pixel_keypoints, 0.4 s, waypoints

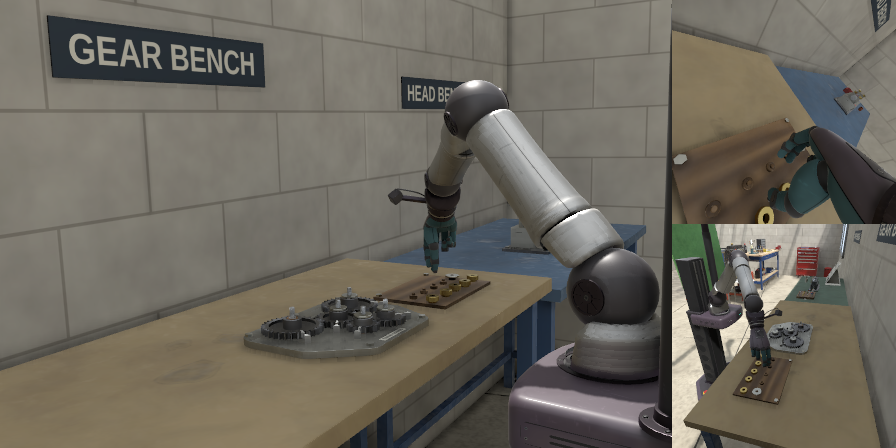R 226 93 1557, 4 99 14, 6 -14 99, 44, tips 15 17 124, 24 76 126, 6 76 125, -10 40 66, -21 40 59. Base. Camera 1241, -3 -99 -14

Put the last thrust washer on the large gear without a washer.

R612481560614556563611550556t500501500i500500500m500500500r500500499l500500500 B500500500
